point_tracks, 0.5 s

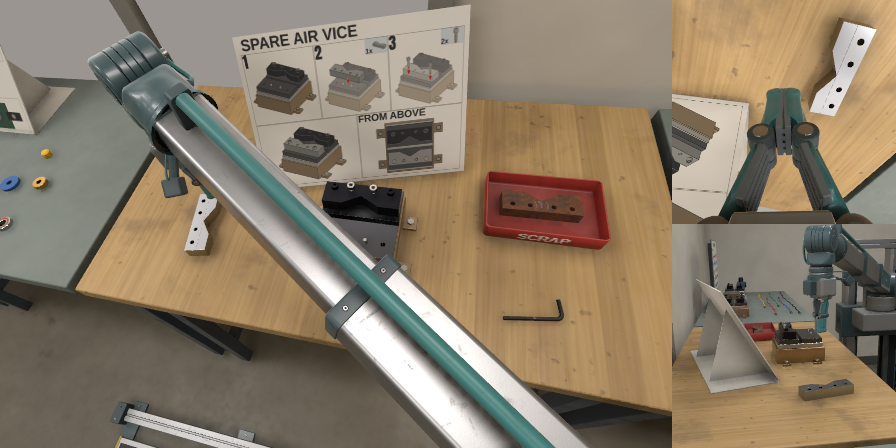R -211 -61 638, 12 52 85, -97 25 -1, 0. Base. Camera 638, -12 -52 -84
0: (177.1, 136.7, 0.536)
1: (216.8, 185.6, 0.638)
2: (205.3, 188.5, 0.638)
base: (0.000, 0.000, 0.000)

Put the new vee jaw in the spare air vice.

0: (162.4, 164.9, 0.617)
1: (211.7, 204.2, 0.715)
2: (177.8, 207.2, 0.721)
